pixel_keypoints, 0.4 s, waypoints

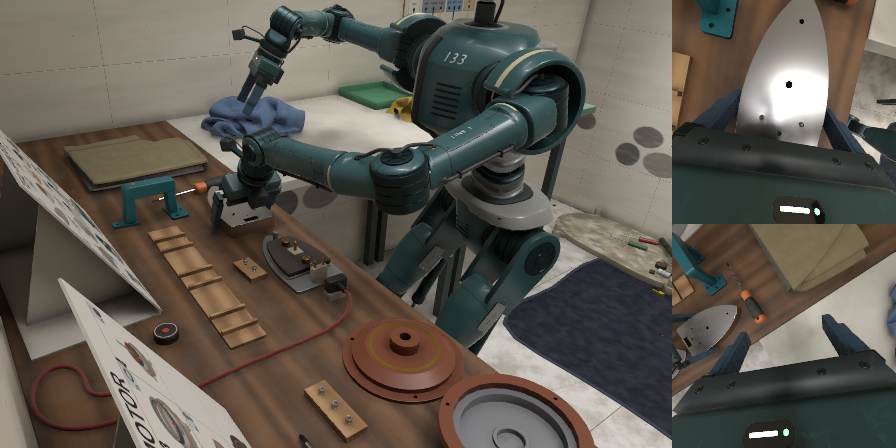R -219 -291 1306, -51 81 30, -26 -47 85, 100. L -201 -23 1152, -32 57 76, 81 -25 53, 110. Base. Camera 558, 4 -88 -48

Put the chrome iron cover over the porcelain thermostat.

L417429500428474496381491505 B500500500
